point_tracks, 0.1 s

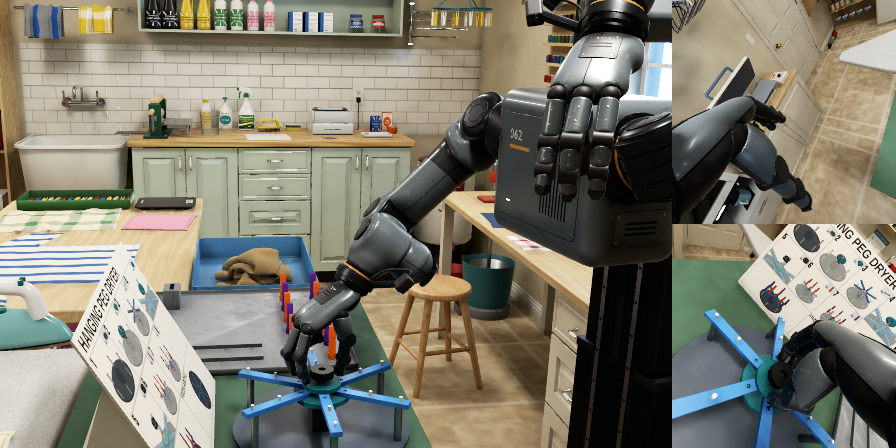R -23 227 1171, -2 97 25, -91 8 -40, 42, tips 16 17 124, 26 76 125, 6 75 124, -13 41 59. L 226 -50 727, -1 97 25, 47 -21 86, 96, tips 17 13 122, 29 -106 123, 6 -107 125, -18 -107 121. Base. Camera 605, 2 -97 -24
0: (321.6, 296.1, 1.142)
1: (338.5, 365.8, 1.184)
2: (301.7, 372.3, 1.159)
3: (0.016, 0.017, 0.124)
4: (0.026, 0.076, 0.125)
5: (0.006, 0.075, 0.124)
6: (-0.013, 0.041, 0.059)
10: (580.6, 43.9, 0.698)
11: (580.2, 163.0, 0.777)
12: (555.8, 181.5, 0.678)
13: (0.017, 0.013, 0.122)
14: (0.029, -0.106, 0.123)
15: (0.006, -0.107, 0.125)
16: (-0.018, -0.107, 0.121)
base: (0.000, 0.000, 0.000)

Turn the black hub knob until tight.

0: (322.4, 294.7, 1.142)
1: (333.6, 360.8, 1.198)
2: (306.6, 374.8, 1.146)
3: (0.017, 0.015, 0.124)
4: (0.027, 0.078, 0.125)
5: (0.006, 0.078, 0.124)
6: (-0.013, 0.040, 0.065)
10: (579.5, 43.4, 0.699)
11: (579.3, 162.4, 0.778)
12: (554.8, 180.7, 0.679)
